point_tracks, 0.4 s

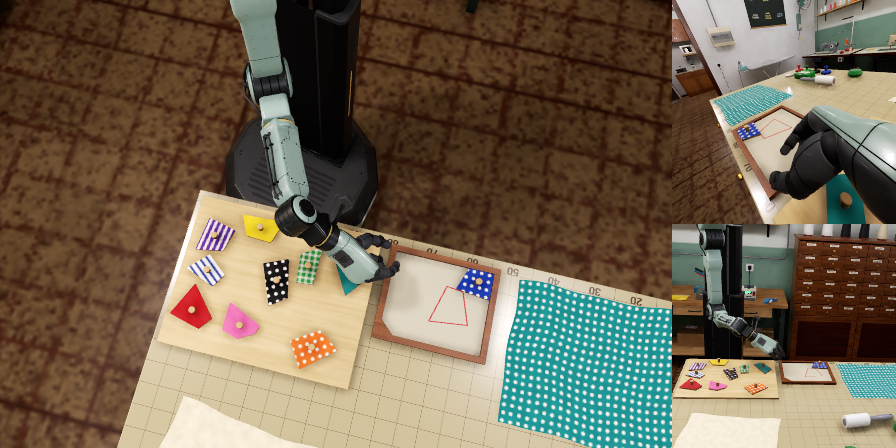R 124 72 1362, 65 -6 76, 37 89 -25, 17, tips 20 30 148, 20 82 150, 8 52 90, -13 48 80. Camera 1411, 1 -27 -96
0: (356.2, 259.7, 1.272)
1: (385.5, 247.0, 1.367)
2: (391.8, 261.7, 1.358)
3: (0.020, 0.030, 0.148)
4: (0.020, 0.082, 0.150)
5: (0.008, 0.052, 0.090)
6: (-0.013, 0.048, 0.080)

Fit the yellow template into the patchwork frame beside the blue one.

0: (311.3, 245.5, 1.280)
1: (345.6, 237.1, 1.374)
2: (349.9, 252.4, 1.364)
3: (0.020, 0.031, 0.148)
4: (0.020, 0.081, 0.149)
5: (0.008, 0.052, 0.089)
